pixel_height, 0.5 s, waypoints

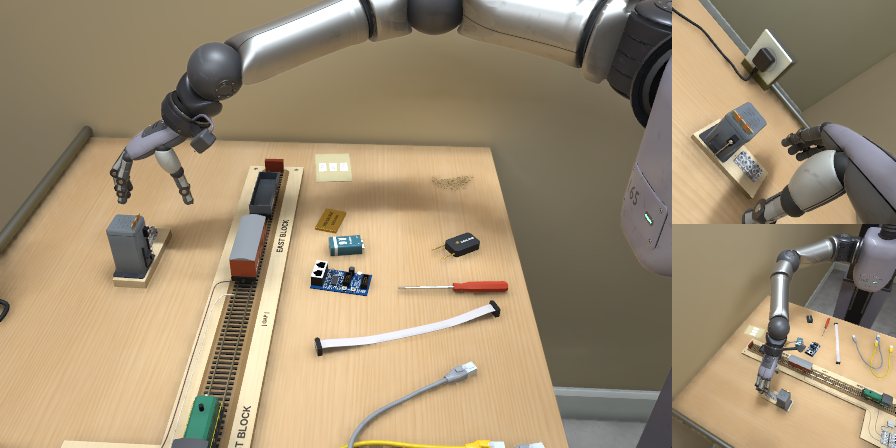R -249 495 741, -2 100 -4, -100 -2 5, 76, tips 12 -5 105, 18 84 105, 3 84 106, -10 84 102. Camera 581, 0 59 81, 100 0 0

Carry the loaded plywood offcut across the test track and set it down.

R186147152495500504500t500501500i500500500m500500500r500500500
